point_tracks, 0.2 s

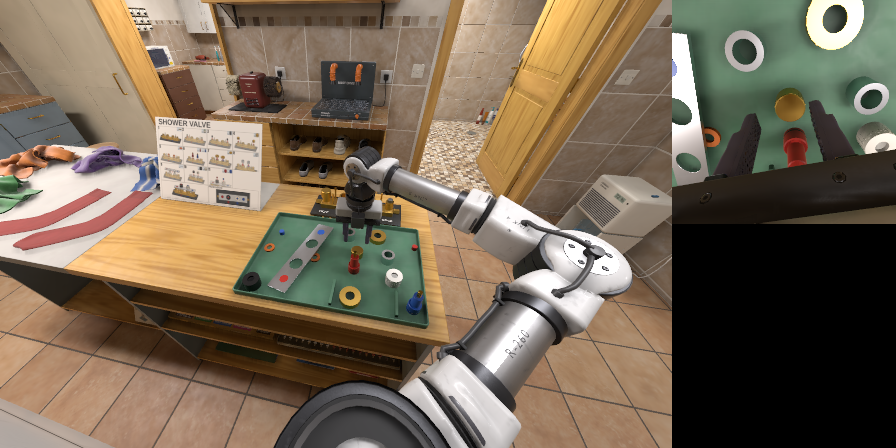R 58 39 631, 0 73 68, 99 9 -11, 49. Base. Camera 1381, 0 -74 -67
0: (358.4, 202.8, 0.550)
1: (343.5, 235.5, 0.635)
2: (367.8, 237.9, 0.628)
base: (0.000, 0.000, 0.000)

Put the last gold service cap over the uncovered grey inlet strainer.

0: (359.6, 207.2, 0.549)
1: (344.3, 240.4, 0.631)
2: (368.8, 241.2, 0.629)
